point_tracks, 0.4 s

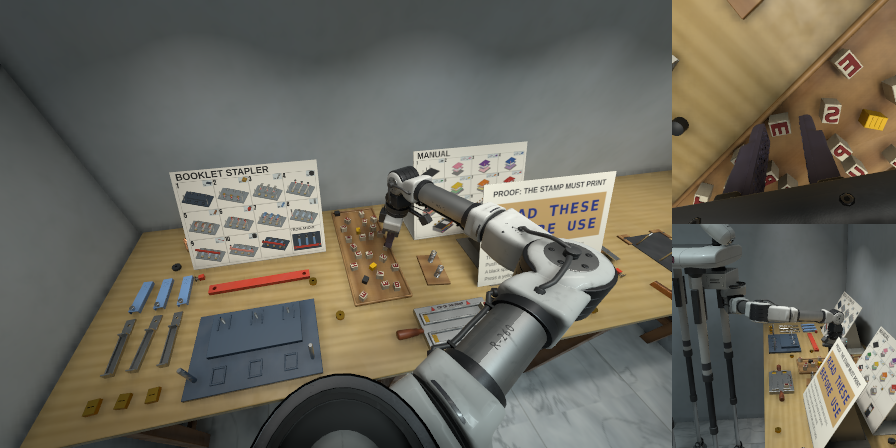R 175 52 759, 1 73 68, -38 63 -67, 28. Base. Camera 1419, 0 -73 -69
0: (395.5, 210.5, 0.677)
1: (390.8, 234.2, 0.775)
2: (387.5, 244.2, 0.743)
base: (0.000, 0.000, 0.000)

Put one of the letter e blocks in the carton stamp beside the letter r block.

0: (390.8, 210.2, 0.689)
1: (387.0, 233.5, 0.787)
2: (383.1, 243.3, 0.756)
